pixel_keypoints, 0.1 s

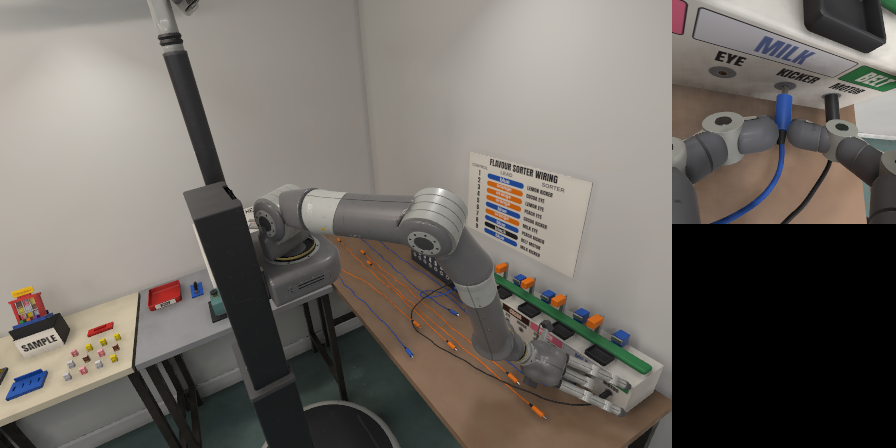R 615 400 888, 86 47 20, 26 -8 -96, 5, tips 0 -16 158, 30 98 175, 0 12 160, -30 107 171. Base. Camera 882, -14 -88 -45

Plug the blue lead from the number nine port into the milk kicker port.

R705706501736730497742733505t500507496i500500500m500490495r500501499 B500500500
